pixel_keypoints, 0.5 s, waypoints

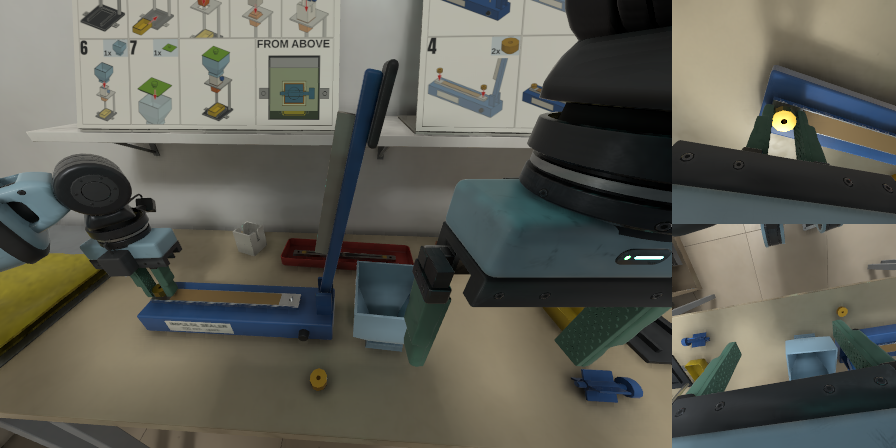R 119 89 166, 0 84 55, -100 0 0, 110. L -326 120 416, 1 84 55, 100 -3 3, 25. Base. Camera 1153, 0 -84 -54

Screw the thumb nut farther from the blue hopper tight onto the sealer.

R764460500 L291518497335603473315587526 B500500500
